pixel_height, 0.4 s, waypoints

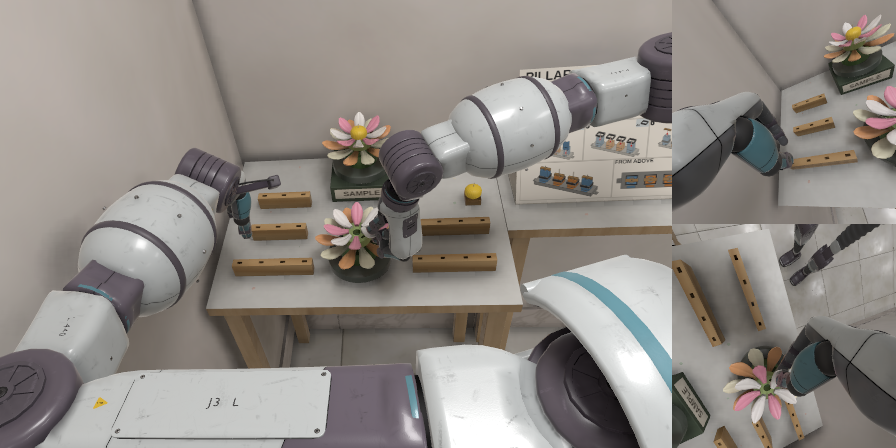R -7 800 722, -51 65 56, 29 74 -60, 0, tips 21 46 153, 25 66 155, 9 56 79. L -266 757 740, 0 100 0, 25 0 -97, 5, tips 21 -40 153, 24 -76 155, 8 -55 93. Base. Camera 928, -8 72 69, 99 11 0

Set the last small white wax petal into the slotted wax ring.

R375237121497501499500t501511497i502489496m500500500 L244223170500500500499t500500500i501501500m500501499 B500500500
